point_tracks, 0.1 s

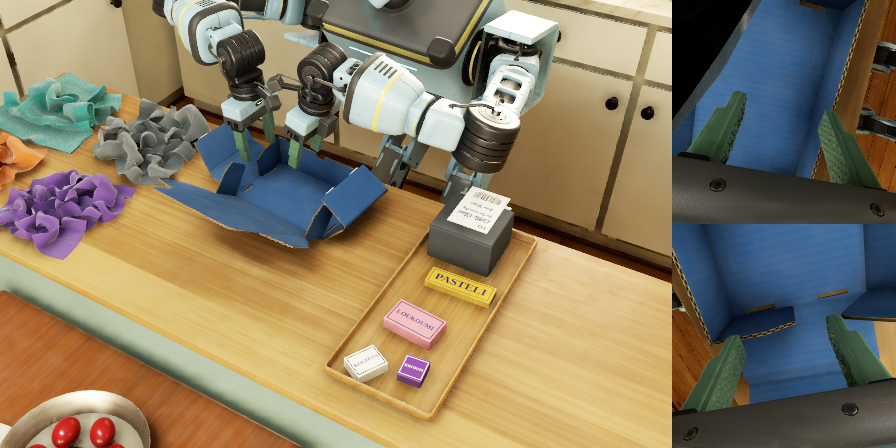R -159 -159 1589, 9 77 63, -59 55 -59, 67. L -60 -139 1529, -18 65 74, 59 -53 61, 60. Base. Camera 987, -1 -76 -65
0: (247.4, 93.0, 1.514)
1: (270.5, 134.5, 1.615)
2: (242.6, 155.5, 1.564)
10: (314.0, 105.1, 1.441)
11: (316.7, 142.3, 1.553)
12: (291.4, 161.7, 1.505)
base: (0.000, 0.000, 0.000)

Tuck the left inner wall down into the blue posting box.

0: (247.5, 96.0, 1.518)
1: (269.5, 138.1, 1.619)
2: (241.7, 158.3, 1.567)
10: (327.5, 102.4, 1.469)
11: (327.4, 138.0, 1.583)
12: (302.9, 156.8, 1.535)
